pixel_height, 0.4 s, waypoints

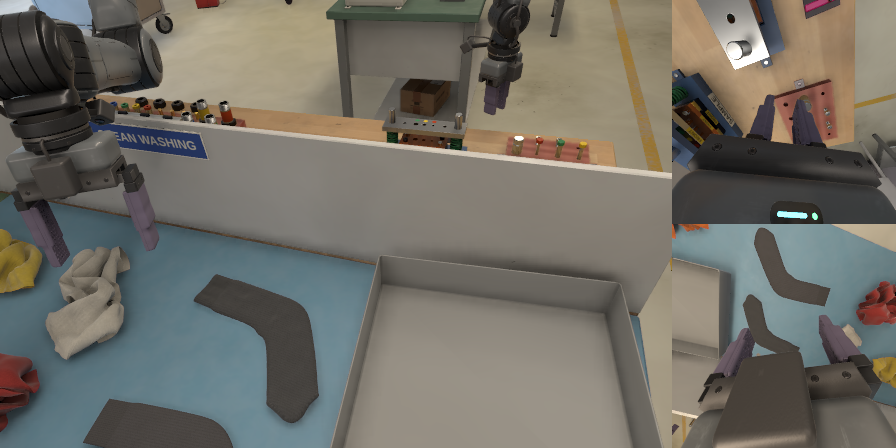R -300 341 376, 4 97 -24, -99 0 -16, 94. L 337 561 1021, 0 100 0, 75 0 66, 28. Base. Camera 727, -6 66 75, 100 9 0

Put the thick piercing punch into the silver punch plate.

R103243386 L555122120500553500500 B500500500
